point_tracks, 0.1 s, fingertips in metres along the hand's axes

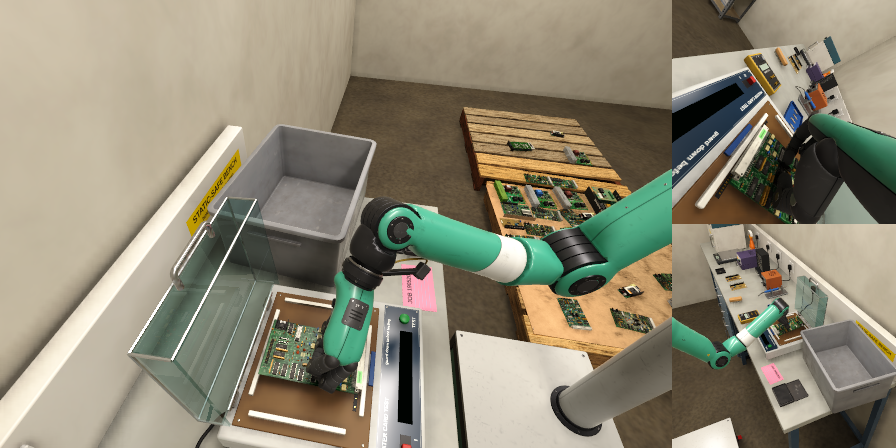R -28 230 574, -46 58 67, -17 69 -71, 5, tips 24 39 133, 28 75 135, 8 55 85. Camera 652, 4 -71 -70
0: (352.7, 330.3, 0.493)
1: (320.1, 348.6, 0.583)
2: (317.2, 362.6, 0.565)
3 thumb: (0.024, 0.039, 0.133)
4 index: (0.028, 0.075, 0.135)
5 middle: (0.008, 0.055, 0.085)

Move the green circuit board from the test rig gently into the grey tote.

0: (354.0, 322.6, 0.477)
1: (319.9, 344.1, 0.565)
2: (317.6, 355.4, 0.551)
3 thumb: (0.026, 0.053, 0.126)
4 index: (0.029, 0.060, 0.127)
5 middle: (0.008, 0.054, 0.081)
